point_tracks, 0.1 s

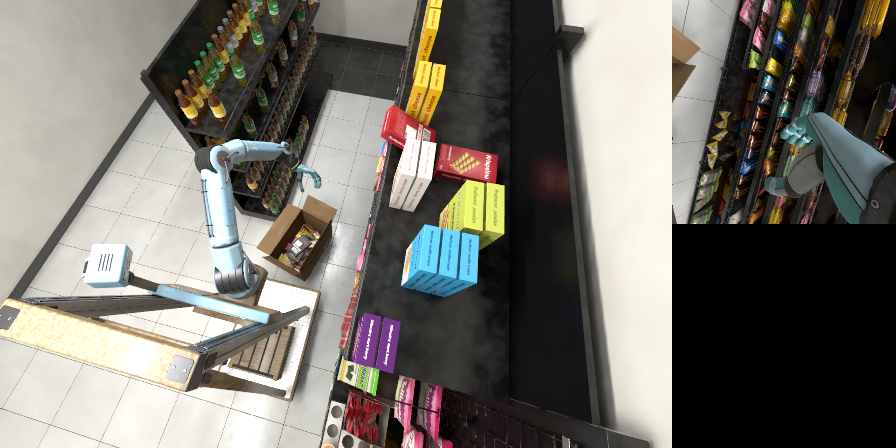R -138 -188 1447, 16 92 36, 82 -32 47, 64, tips 15 7 124, 21 87 126, 4 86 126, -13 87 121, -28 89 109. Camera 2352, -1 -40 -92
0: (303.9, 163.6, 1.404)
1: (301.3, 188.9, 1.427)
2: (315.4, 184.6, 1.467)
3: (0.015, 0.007, 0.124)
4: (0.021, 0.087, 0.126)
5: (0.004, 0.086, 0.126)
6: (-0.013, 0.087, 0.121)
7: (-0.028, 0.089, 0.109)

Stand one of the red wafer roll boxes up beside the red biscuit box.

0: (303.3, 160.4, 1.379)
1: (300.7, 186.2, 1.402)
2: (315.1, 181.9, 1.442)
3: (0.015, 0.008, 0.124)
4: (0.021, 0.086, 0.126)
5: (0.004, 0.087, 0.126)
7: (-0.028, 0.089, 0.110)
